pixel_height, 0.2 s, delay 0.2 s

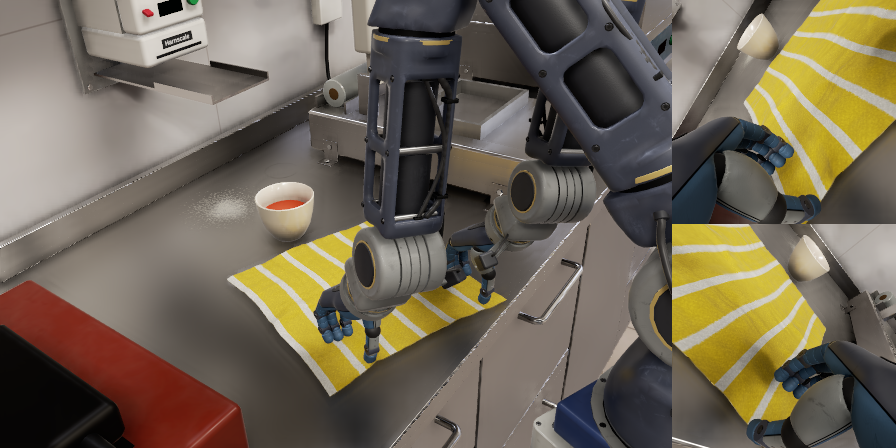R 147 551 727, -1 100 0, -55 0 84, 42, tips 13 12 104, 18 67 105, 3 66 105, -10 68 102. L -11 550 623, 0 100 0, 55 0 -84, 41, tips 13 -13 105, 18 -66 105, 3 -67 105, -10 -67 102. Camera 594, -3 52 86, 100 7 0

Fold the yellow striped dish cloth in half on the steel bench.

R468299020500500500501t500499500i500500500m500500500r500500500 L357355020500500500501t500500500i500500499m500500500r500500500
